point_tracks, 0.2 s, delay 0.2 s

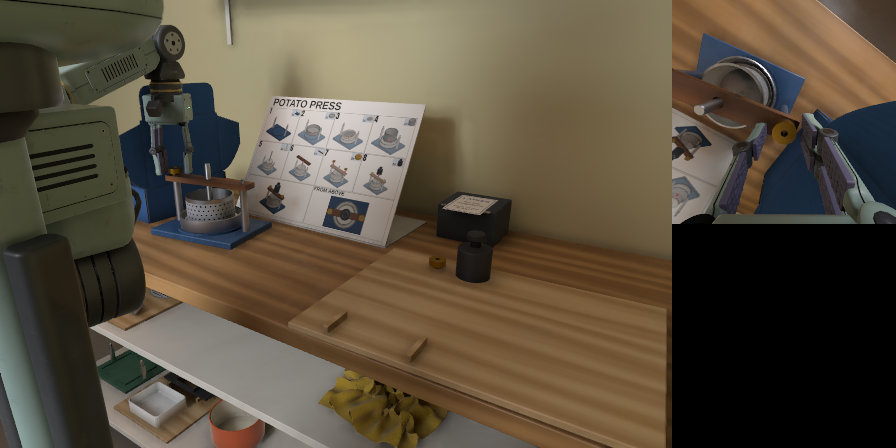R -347 -127 1034, 0 94 33, -100 -2 5, 44. Base. Camera 356, 0 -94 -33
0: (167.5, 107.0, 0.995)
1: (188.5, 164.1, 1.033)
2: (159.4, 163.8, 1.036)
base: (0.000, 0.000, 0.000)

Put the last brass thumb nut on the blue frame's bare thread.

0: (165.8, 93.1, 0.986)
1: (187.1, 151.2, 1.024)
2: (157.8, 151.0, 1.027)
